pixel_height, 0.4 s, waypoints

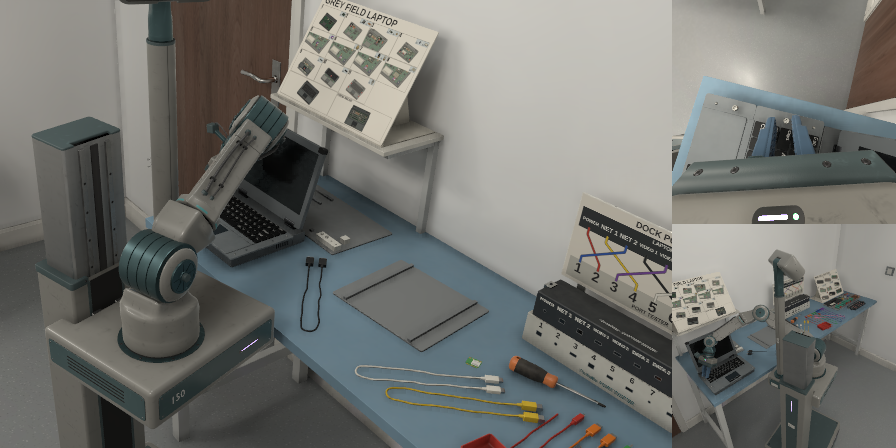R -260 942 1869, -41 88 24, 51 0 86, 20. Base. Camera 1013, 4 48 87, 100 -8 0

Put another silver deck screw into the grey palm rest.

R253204076499535500500 B500500500
